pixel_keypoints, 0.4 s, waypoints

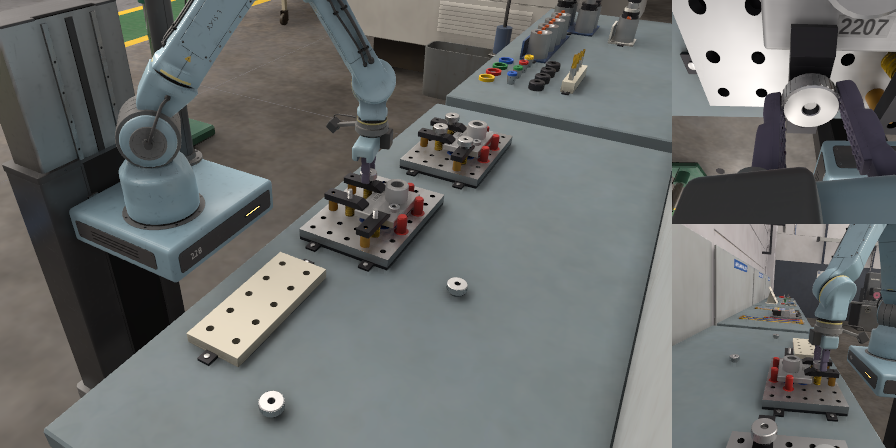R 75 -119 1218, 1 83 56, -30 53 -79, 35. Base. Camera 667, 0 -83 -56

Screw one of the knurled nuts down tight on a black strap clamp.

R541345491542421477534423508 B500500500
